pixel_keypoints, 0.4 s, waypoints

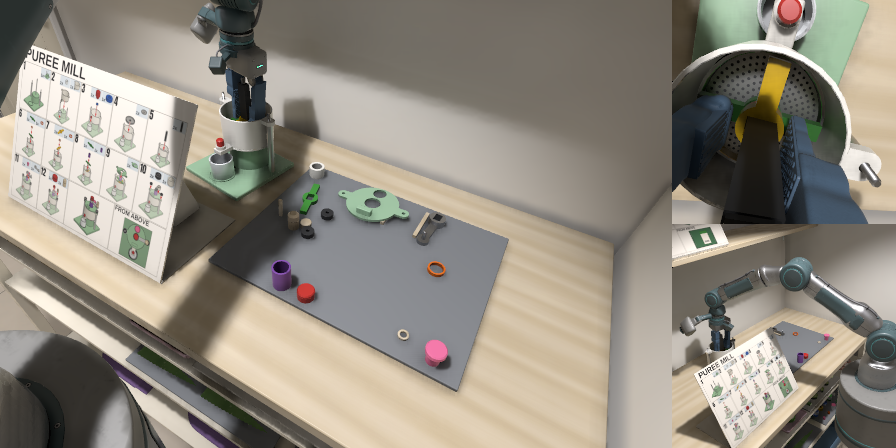R -206 -244 865, -11 69 71, -78 -51 37, 37. Base. Camera 546, 6 -73 -68

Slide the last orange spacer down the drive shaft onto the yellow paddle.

R400170403413275412393260413 B500500500
